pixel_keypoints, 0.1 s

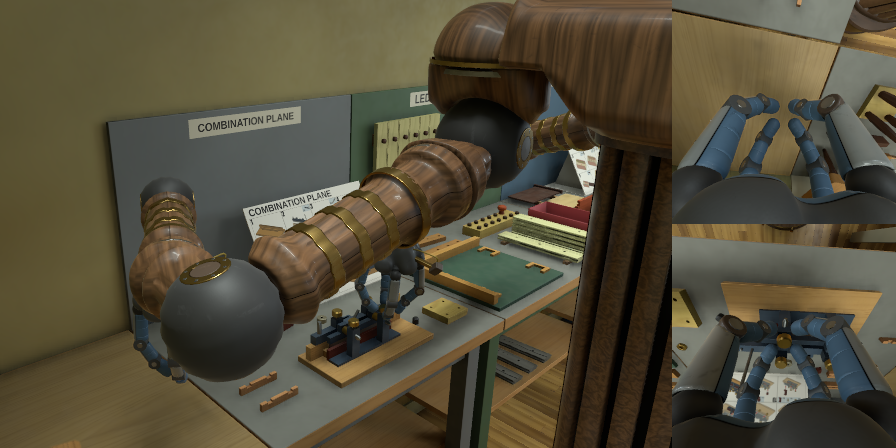R 112 182 1343, -10 90 42, -100 -8 -5, 34, tips 0 -27 179, 28 0 179, 0 27 179, -28 0 179. L -256 235 1001, -1 94 33, 99 -4 13, 25, tips 0 22 179, 23 0 179, 0 -23 179, -22 0 179. Base. Camera 728, 1 -94 -33

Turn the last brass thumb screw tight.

R551546508560620501536621502i500500500r500500499 L341612500361707500331710499t500500500i500500500m500500500r500500500 B500500500
